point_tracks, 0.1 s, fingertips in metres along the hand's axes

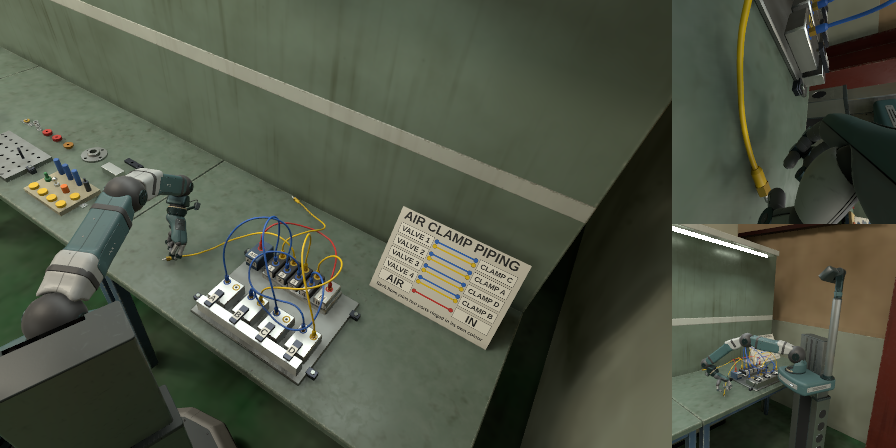R -567 103 1440, -54 76 37, 49 64 -60, 15, tips 17 25 107, 18 68 108, 7 44 74. Base. Camera 1156, 9 -71 -70
0: (183.0, 226.6, 1.396)
1: (167.5, 249.6, 1.451)
2: (170.1, 256.6, 1.429)
3 thumb: (0.017, 0.025, 0.107)
4 index: (0.018, 0.068, 0.108)
5 middle: (0.007, 0.044, 0.074)
base: (0.000, 0.000, 0.000)

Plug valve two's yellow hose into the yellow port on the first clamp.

0: (183.4, 228.5, 1.402)
1: (168.0, 251.3, 1.457)
2: (170.6, 258.4, 1.436)
5 middle: (0.007, 0.044, 0.075)
